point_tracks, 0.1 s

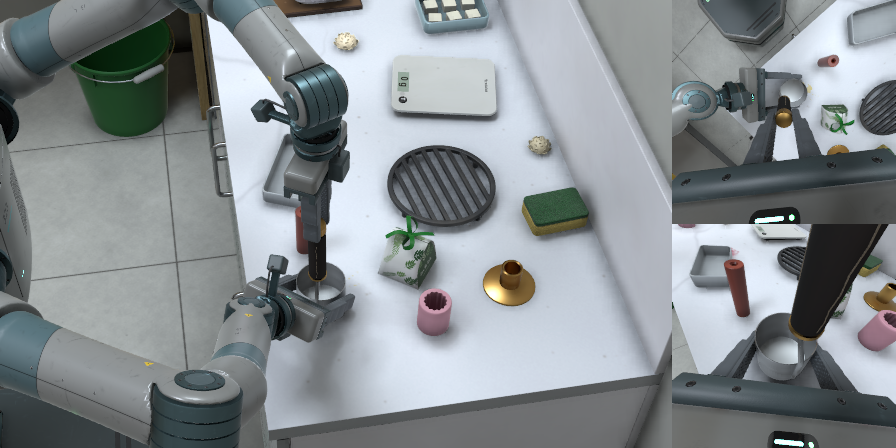R -19 110 1848, 42 -15 90, 86 39 -34, 79. L -29 1 1665, -1 65 76, 35 -71 61, 27. Camera 1495, 1 -65 -76
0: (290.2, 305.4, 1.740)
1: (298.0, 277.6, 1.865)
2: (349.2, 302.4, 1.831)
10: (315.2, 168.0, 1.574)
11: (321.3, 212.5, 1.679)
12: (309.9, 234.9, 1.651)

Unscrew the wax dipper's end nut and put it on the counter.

0: (290.1, 305.7, 1.741)
1: (300.5, 278.8, 1.863)
2: (346.5, 301.2, 1.833)
10: (315.6, 166.8, 1.573)
11: (314.1, 217.5, 1.670)
12: (317.3, 227.9, 1.657)
